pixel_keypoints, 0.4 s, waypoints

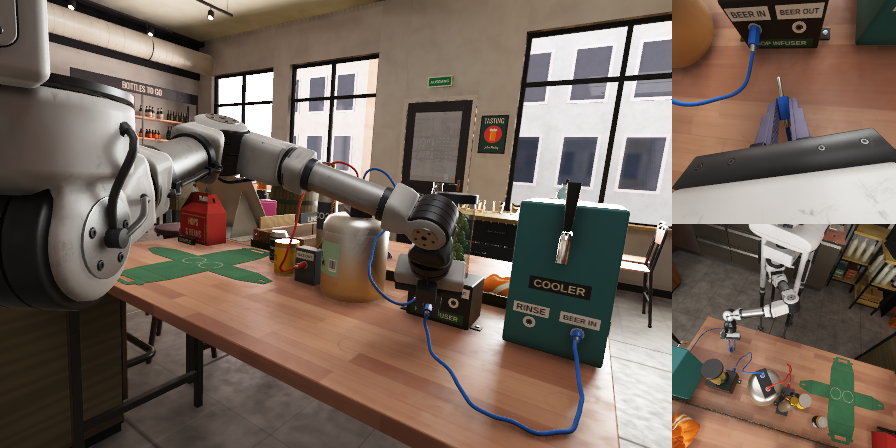R 174 157 696, 15 72 68, 94 11 -32, 16. Camera 327, 6 -99 -15

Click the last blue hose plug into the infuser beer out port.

R591571599594627575604631577
